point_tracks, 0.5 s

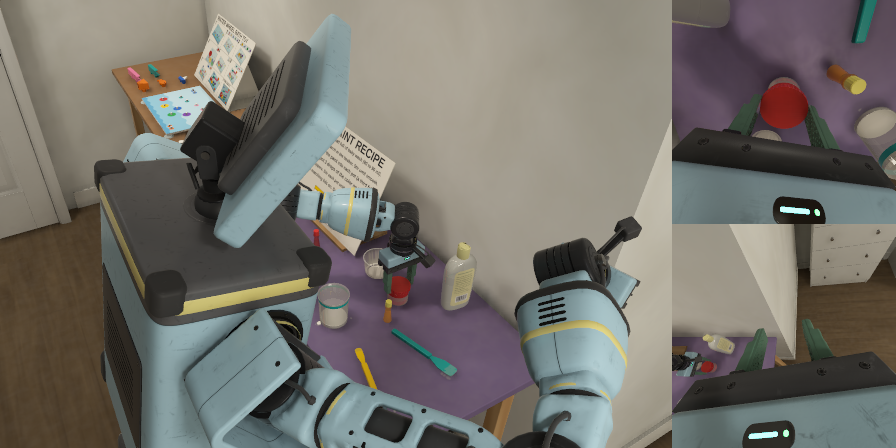R 435 87 940, 62 13 77, 66 45 -60, 50. L 165 157 1558, -1 79 61, -87 29 -39, 61. Base. Camera 1127, 0 -79 -61
0: (586.9, 272.9, 0.847)
1: (588.8, 267.2, 0.961)
2: (629.9, 289.3, 0.919)
10: (401.3, 247.6, 1.485)
11: (385.0, 287.8, 1.542)
12: (410.4, 277.6, 1.574)
base: (0.000, 0.000, 0.000)

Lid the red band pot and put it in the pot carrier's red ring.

0: (587.4, 272.6, 0.849)
1: (589.2, 267.0, 0.962)
2: (630.3, 289.1, 0.920)
10: (400.6, 251.2, 1.494)
11: (385.9, 290.5, 1.553)
12: (408.1, 281.6, 1.581)
